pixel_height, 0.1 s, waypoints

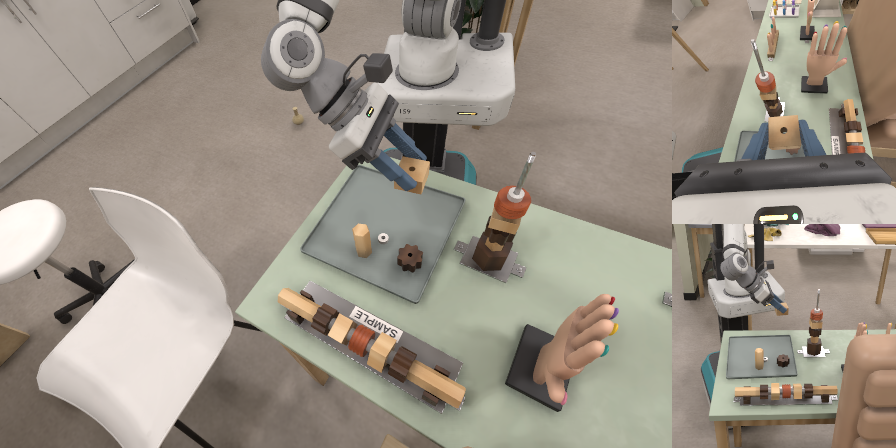R 54 398 362, 65 71 -28, -39 0 -92, 41. Camera 656, -12 82 57, 99 14 0

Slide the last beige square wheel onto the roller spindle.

R449149296501494499490
